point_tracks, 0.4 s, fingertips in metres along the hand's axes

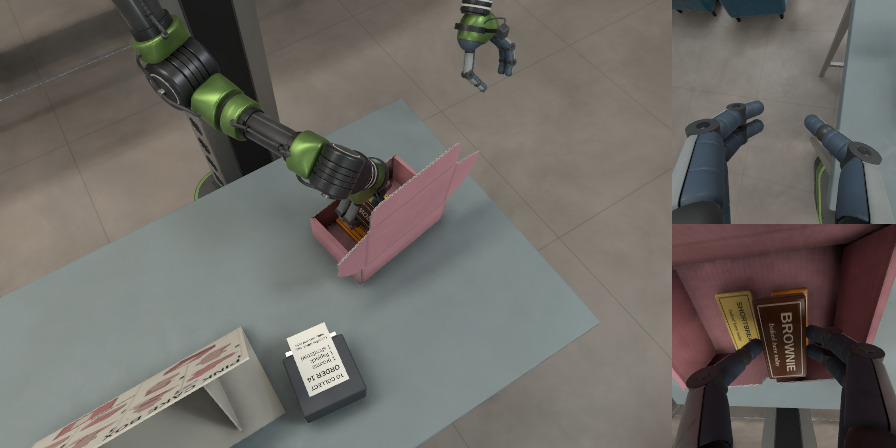R 59 -29 1064, 1 44 90, -77 58 -28, 45, tips 0 -31 145, 12 31 146, -12 31 146. L 344 -323 1124, 47 68 56, -79 61 -8, 45, tips 0 32 146, 12 -30 147, -12 -30 147. Base. Camera 1004, -4 -48 -87
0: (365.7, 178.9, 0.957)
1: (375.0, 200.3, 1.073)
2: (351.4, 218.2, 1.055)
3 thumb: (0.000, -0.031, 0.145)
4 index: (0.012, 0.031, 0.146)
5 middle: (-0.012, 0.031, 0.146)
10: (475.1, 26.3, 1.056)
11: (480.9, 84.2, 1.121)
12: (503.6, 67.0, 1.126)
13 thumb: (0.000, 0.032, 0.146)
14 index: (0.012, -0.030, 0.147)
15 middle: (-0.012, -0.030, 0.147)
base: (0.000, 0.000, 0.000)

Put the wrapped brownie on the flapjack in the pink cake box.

0: (361.6, 193.1, 0.989)
1: (368.6, 214.4, 1.103)
2: (350.7, 228.0, 1.089)
3 thumb: (0.000, -0.029, 0.145)
4 index: (0.012, 0.028, 0.146)
5 middle: (-0.012, 0.030, 0.147)
10: (474.9, 26.3, 1.056)
11: (480.7, 84.3, 1.121)
12: (503.5, 66.9, 1.126)
13 thumb: (0.000, 0.031, 0.146)
